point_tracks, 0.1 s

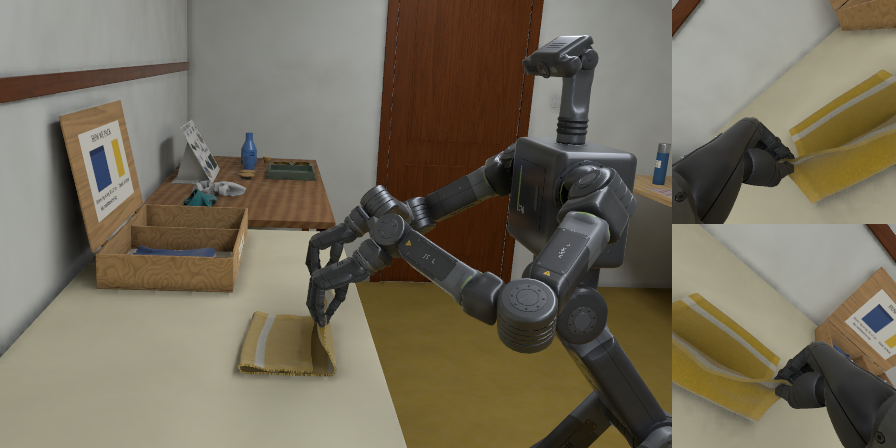R -38 125 1604, -20 95 23, -98 -18 -11, 0, tips 13 42 124, 22 53 126, 3 49 126, -13 47 122, -28 49 109. L -28 186 1357, -20 95 22, 98 18 11, 0, tips 15 -39 125, 22 -51 126, 3 -47 126, -13 -47 122, -27 -49 109. Base. Camera 1447, 5 -97 -24
0: (328.9, 227.7, 1.576)
1: (322.9, 276.6, 1.605)
2: (314.6, 275.2, 1.602)
3: (0.013, 0.042, 0.124)
4: (0.022, 0.053, 0.126)
5: (0.003, 0.049, 0.126)
6: (-0.013, 0.047, 0.122)
7: (-0.028, 0.049, 0.109)
10: (333.2, 259.7, 1.330)
11: (326.0, 316.9, 1.358)
12: (316.2, 315.3, 1.355)
13: (0.015, -0.039, 0.125)
14: (0.022, -0.051, 0.126)
15: (0.003, -0.047, 0.126)
16: (-0.013, -0.047, 0.122)
17: (-0.027, -0.049, 0.109)
base: (0.000, 0.000, 0.000)

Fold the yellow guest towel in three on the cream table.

0: (320.4, 227.9, 1.576)
1: (317.8, 277.1, 1.605)
2: (309.4, 276.1, 1.603)
3: (0.021, 0.085, 0.098)
4: (0.018, 0.028, 0.113)
5: (0.005, 0.035, 0.118)
7: (-0.027, 0.050, 0.109)
10: (322.9, 260.3, 1.328)
11: (319.7, 317.8, 1.357)
12: (309.8, 316.7, 1.355)
13: (0.021, -0.082, 0.099)
14: (0.018, -0.024, 0.112)
15: (0.006, -0.035, 0.118)
